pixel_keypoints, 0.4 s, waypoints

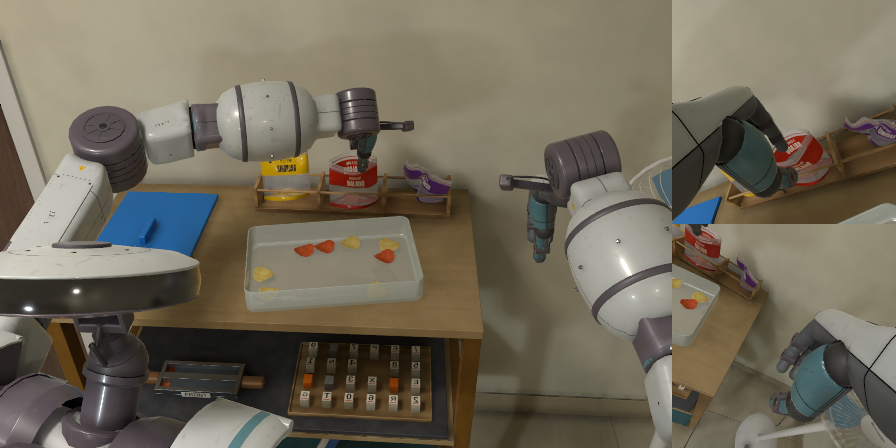R 347 31 1179, 3 82 58, 18 -57 80, 31, tips 22 32 153, 30 84 155, 6 83 154. L 55 -147 1523, 2 65 76, 7 75 -65, 13, tips 22 -35 153, 23 -81 155, 9 -54 92. Camera 947, -4 -82 -58

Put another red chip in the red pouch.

R711436500702540498700511502t500500500i500500500m500500500 L527359495530437483534422487t500500501i500500500m500500500
